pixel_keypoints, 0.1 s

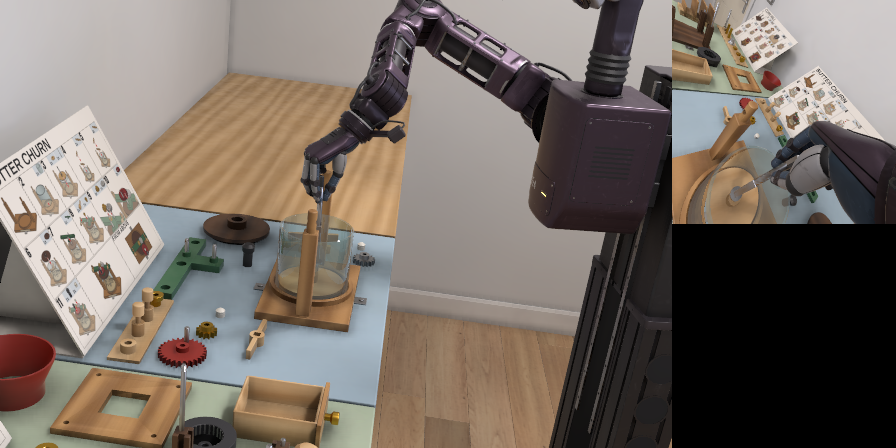R -26 -50 1467, -15 92 36, -90 2 -43, 0, tips 12 31 104, 20 45 106, 5 43 105, -8 36 47, -18 36 42. Base. Camera 710, 10 -92 -38

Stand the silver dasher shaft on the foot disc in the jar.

R494355501487455500479455502t500509497i498494498m500496498r500499501l500500500 B500500500
